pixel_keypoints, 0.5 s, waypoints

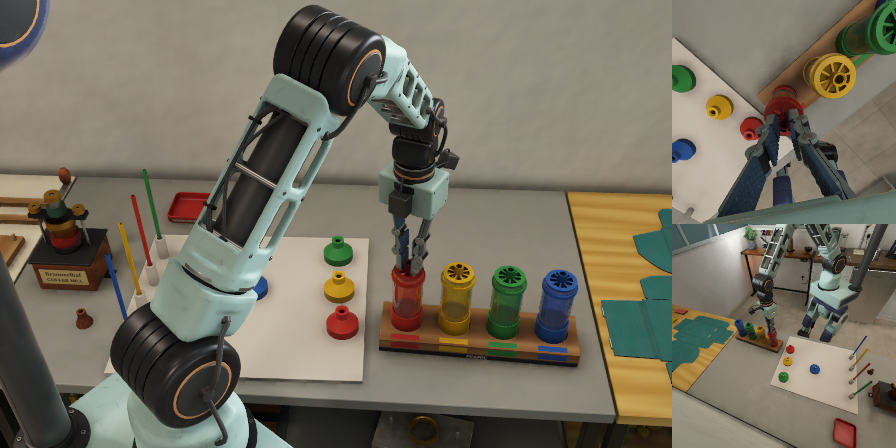R 125 59 1296, 3 77 64, 83 34 -44, 15. Base. Camera 1058, -3 -77 -64

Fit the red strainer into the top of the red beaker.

R575469501557542505587560497 B500500500
